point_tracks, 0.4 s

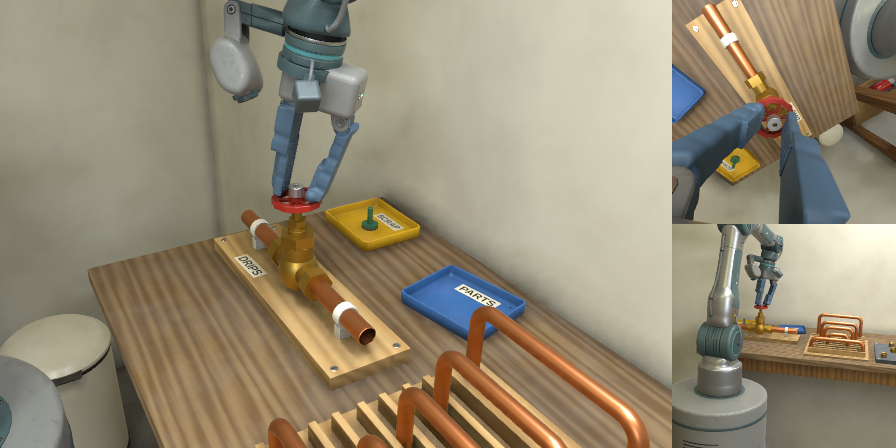R -56 -48 746, -21 85 49, -94 -32 14, 26. Camera 458, 0 -89 -46
0: (306.0, 82.6, 0.687)
1: (304.9, 187.9, 0.743)
2: (267.8, 175.6, 0.749)

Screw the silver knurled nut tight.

0: (302.6, 79.0, 0.701)
1: (304.3, 184.0, 0.753)
2: (272.6, 186.5, 0.722)
